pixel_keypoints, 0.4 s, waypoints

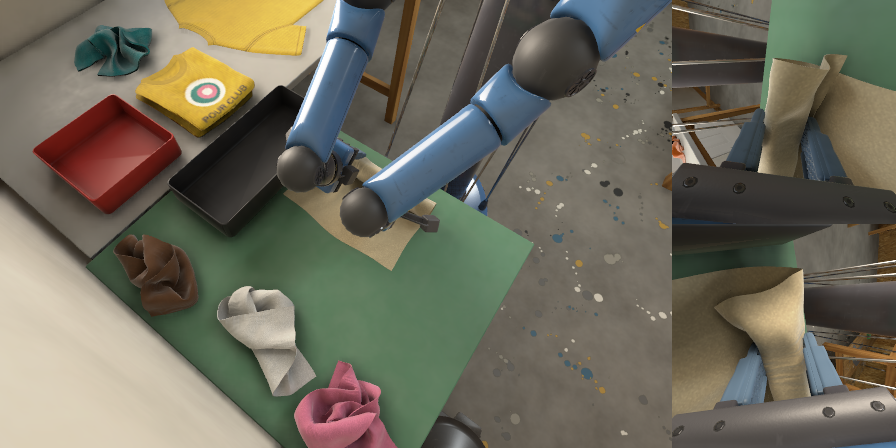R 37 -129 826, 43 -18 89, 44 -81 -38, 40. L 139 -57 789, 43 -18 89, -44 82 38, 39. Base. Camera 1503, 1 -47 -88

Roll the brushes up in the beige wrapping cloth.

R491413500508431504524386497 L548468500560473499573440501 B500500500
